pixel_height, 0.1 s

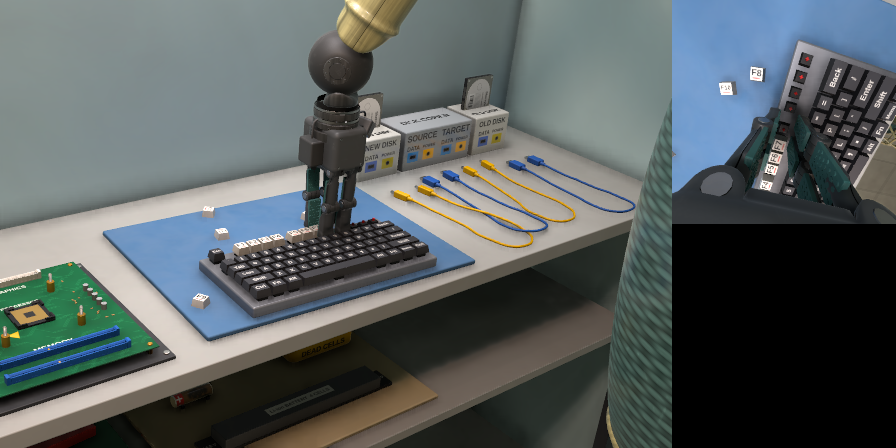R 34 565 1203, 0 100 0, 58 0 -81, 21. Base. Camera 616, 4 43 90, 100 -8 0

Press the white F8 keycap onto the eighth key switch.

R326216053500500500509 B500500500
